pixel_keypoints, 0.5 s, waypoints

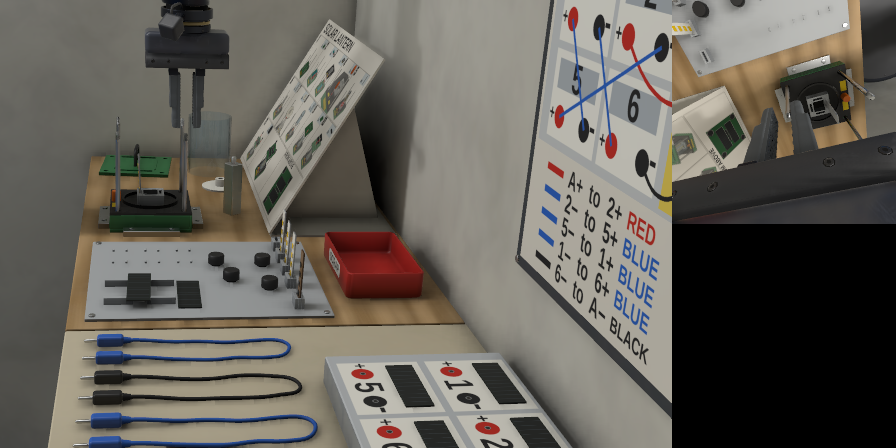R -208 -147 1388, -6 95 32, -98 1 -20, 17. Base. Camera 1283, 7 -95 -31

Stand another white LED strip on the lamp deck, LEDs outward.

R442269449452404450424404449 B500500500
